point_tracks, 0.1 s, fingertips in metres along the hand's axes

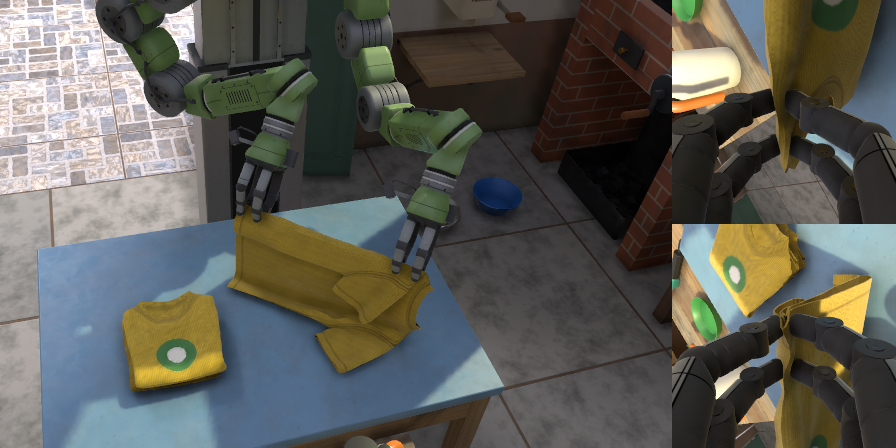R -161 -24 1340, -32 94 8, 25 0 97, 0, tips 17 -6 147, 18 10 146, -18 10 147, -18 -6 148. L 129 81 1265, -32 94 8, 25 0 97, 0, tips 19 5 147, 18 -11 147, -18 -7 148, -18 10 147. Base. Camera 1096, 8 -72 -68
0: (269.6, 149.8, 1.331)
1: (247.9, 210.1, 1.330)
2: (251.8, 210.3, 1.350)
3 thumb: (0.017, -0.006, 0.147)
4 index: (0.018, 0.010, 0.146)
5 middle: (-0.018, 0.010, 0.147)
6 ring: (-0.018, -0.006, 0.148)
10: (429.1, 204.7, 1.255)
11: (407.8, 267.8, 1.275)
12: (406.0, 268.5, 1.255)
13 thumb: (0.019, 0.005, 0.147)
14 index: (0.018, -0.011, 0.147)
15 middle: (-0.018, -0.007, 0.148)
16 ring: (-0.018, 0.010, 0.147)
base: (0.000, 0.000, 0.000)

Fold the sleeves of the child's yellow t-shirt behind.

0: (272.6, 151.1, 1.347)
1: (250.8, 210.5, 1.346)
2: (254.6, 210.8, 1.365)
3 thumb: (0.018, 0.027, 0.124)
4 index: (0.018, -0.035, 0.113)
5 middle: (-0.018, -0.034, 0.114)
6 ring: (-0.018, 0.040, 0.111)
10: (430.2, 205.2, 1.271)
11: (409.1, 267.7, 1.290)
12: (407.5, 268.3, 1.270)
13 thumb: (0.018, -0.026, 0.124)
14 index: (0.018, 0.034, 0.114)
15 middle: (-0.018, 0.038, 0.112)
16 ring: (-0.018, -0.034, 0.114)
